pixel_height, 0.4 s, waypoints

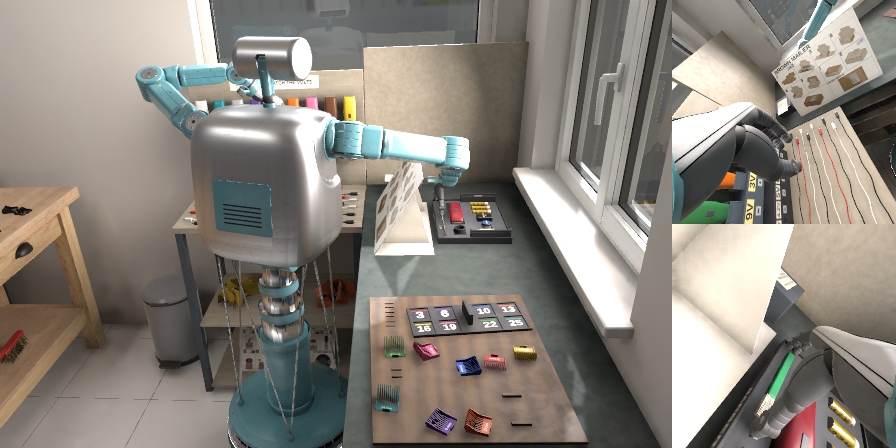R 340 848 1865, -3 100 2, 5 -1 100, 96, tips 15 -19 119, 21 113 120, 4 114 122. L -243 525 1897, 0 100 0, -97 0 -24, 30, tips 15 -24 125, 21 -69 125, 4 -69 125. Base. Camera 878, -2 44 90, 100 5 0

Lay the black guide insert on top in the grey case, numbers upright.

R439201048500499500500t500500500i500499500m500499500 L274125353500500500501t500501500i500501500m500500500 B500500500
